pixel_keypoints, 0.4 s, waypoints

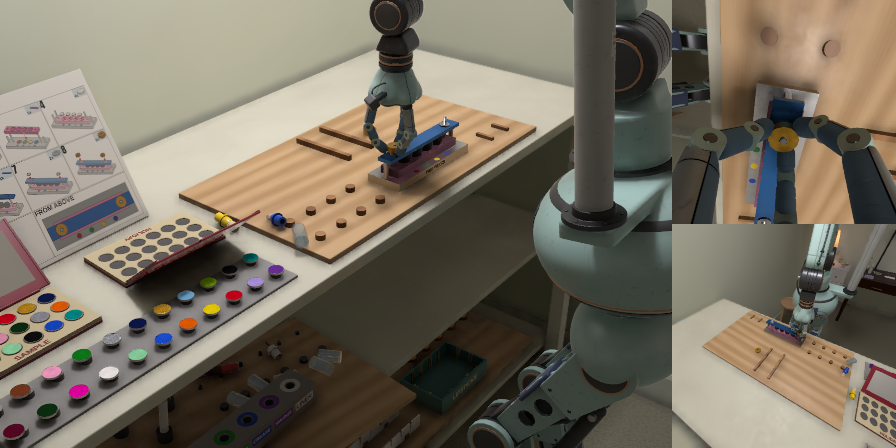R 107 -146 1643, 2 87 50, -50 -42 75, 22, tips 0 -19 146, 17 9 147, -15 11 146. Base. Camera 779, -1 -87 -50

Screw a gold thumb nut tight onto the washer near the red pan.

R558289500555385503559377497t500509496i488495494m508489494
